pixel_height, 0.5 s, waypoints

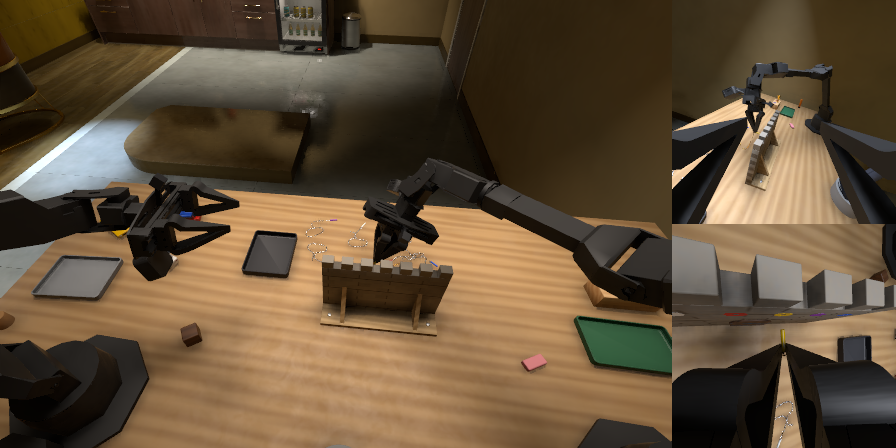R 90 511 408, -43 87 -23, -90 -42 9, 4. L -156 333 336, 99 9 5, 7 -22 -97, 66. Camera 630, 1 72 70, 100 -1 0

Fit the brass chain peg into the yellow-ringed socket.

R376258120500500500496 L226217296500500500500
